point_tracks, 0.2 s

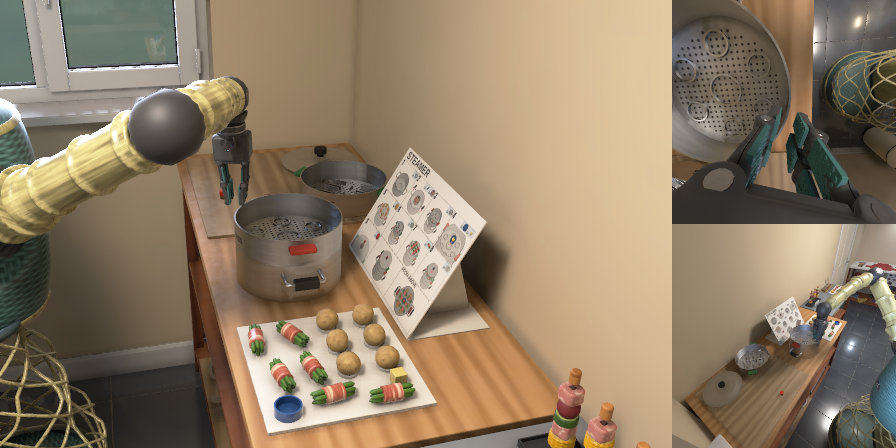R -230 -70 1709, 0 89 46, -100 -3 6, 19. Base. Camera 927, 3 -89 -45
0: (231.3, 143.5, 1.654)
1: (243.1, 192.8, 1.708)
2: (226.3, 192.3, 1.710)
base: (0.000, 0.000, 0.000)

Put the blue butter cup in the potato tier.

0: (231.3, 143.6, 1.654)
1: (243.1, 192.8, 1.708)
2: (226.3, 192.4, 1.710)
base: (0.004, 0.000, -0.030)
